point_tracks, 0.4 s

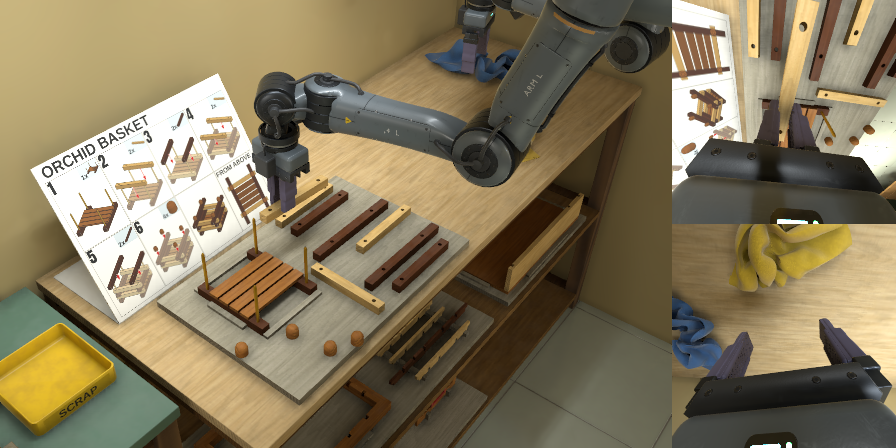R 318 -382 1715, 0 78 63, -41 57 -71, 94. L -96 -42 1348, 0 78 63, 74 43 -53, 17. Base. Camera 958, 0 -78 -63
0: (479.9, 6.4, 1.639)
1: (480.3, 46.5, 1.755)
2: (466.4, 67.2, 1.675)
10: (278.7, 143.4, 1.272)
11: (289.0, 203.8, 1.338)
12: (274.7, 195.4, 1.357)
base: (0.000, 0.000, 0.000)

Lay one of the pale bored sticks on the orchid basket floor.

0: (479.8, 6.4, 1.639)
1: (480.2, 46.4, 1.755)
2: (466.3, 67.2, 1.674)
10: (232.4, 148.3, 1.209)
11: (242.5, 209.4, 1.280)
12: (234.5, 204.7, 1.290)
